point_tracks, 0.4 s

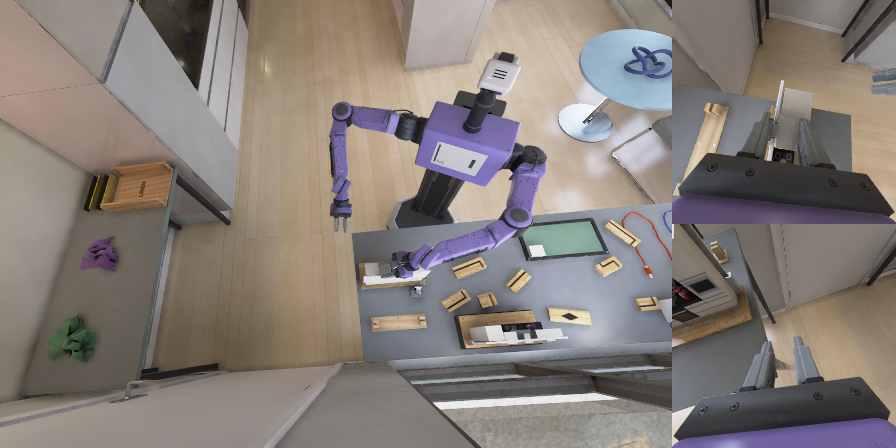R 24 24 1304, 0 90 44, -99 -6 13, 28. L 197 188 1124, -57 36 74, -7 -92 39, 38. Base. Camera 1347, -9 -38 -92
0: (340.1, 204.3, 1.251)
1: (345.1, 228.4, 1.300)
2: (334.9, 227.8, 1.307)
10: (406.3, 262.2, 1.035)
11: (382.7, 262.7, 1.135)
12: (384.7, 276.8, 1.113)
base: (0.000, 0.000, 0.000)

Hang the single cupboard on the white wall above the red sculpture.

0: (340.2, 204.3, 1.251)
1: (345.2, 228.4, 1.300)
2: (335.0, 227.8, 1.307)
10: (405.7, 263.1, 1.047)
11: (382.6, 264.7, 1.145)
12: (384.2, 276.3, 1.127)
